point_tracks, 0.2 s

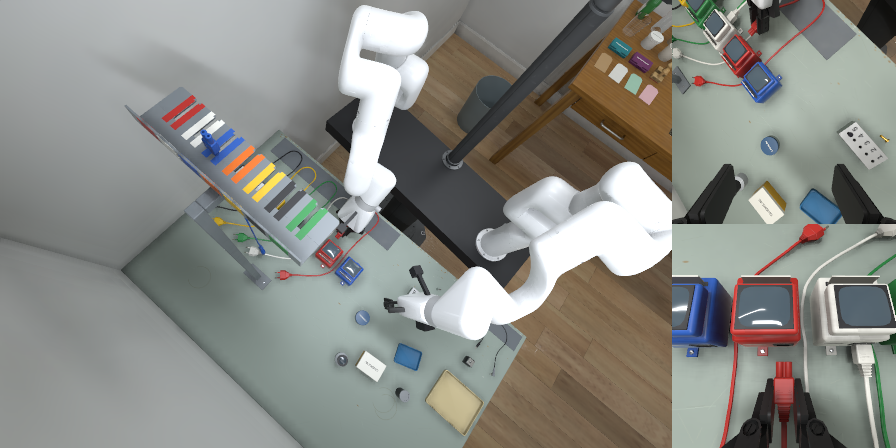R 30 18 1118, -43 58 70, -74 -66 9, 18. L 190 223 913, -38 6 92, 92 -6 38, 89. Camera 1115, 11 -29 -95
0: (359.8, 207.4, 1.035)
1: (347.4, 231.6, 1.116)
2: (339.4, 224.5, 1.120)
10: (427.7, 307.9, 0.802)
11: (416.3, 297.3, 0.933)
12: (384.5, 303.2, 0.892)

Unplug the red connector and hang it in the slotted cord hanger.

0: (365.1, 204.2, 0.994)
1: (346.6, 226.7, 1.073)
2: (342.4, 222.5, 1.073)
10: (427.8, 307.8, 0.802)
11: (416.4, 297.2, 0.933)
12: (384.6, 303.1, 0.892)
